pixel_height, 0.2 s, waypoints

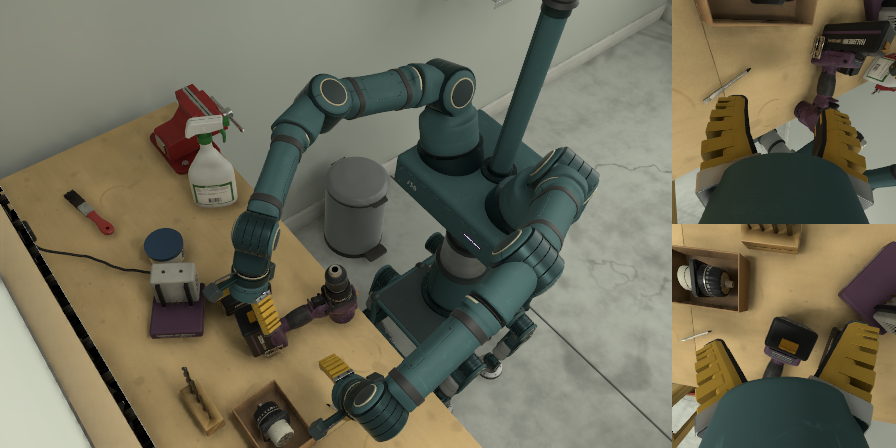R -138 1080 592, -15 95 -28, -80 5 59, 87. L 41 1108 463, -30 79 53, -40 -61 68, 65. Camera 1234, 3 80 60, 100 -3 0

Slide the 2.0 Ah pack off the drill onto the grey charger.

R247315150514524514501 L341392127500500500499
